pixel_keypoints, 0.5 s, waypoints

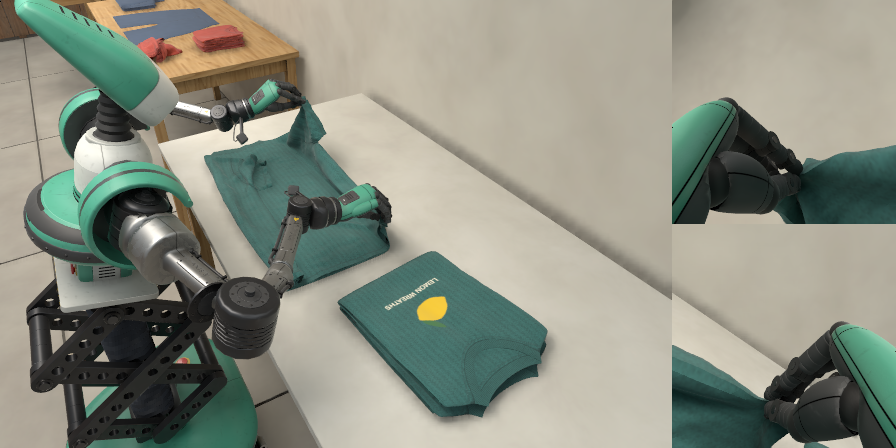R 101 -24 1190, 60 41 68, 65 -75 -12, 0, tips 16 38 125, 23 50 126, 7 48 126, -13 47 121, -27 49 109. L -106 -349 1474, 83 1 55, -43 64 63, 0, tips 15 -42 125, 22 -54 127, 2 -48 124, -12 -47 121, -28 -49 109. Base. Camera 793, -4 -80 -60

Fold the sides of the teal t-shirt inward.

R519444504t503537481i496478489m498489494r500500500l500500500 L430305505t505464480i496525488m502508496r500500500l500499500 B485500500
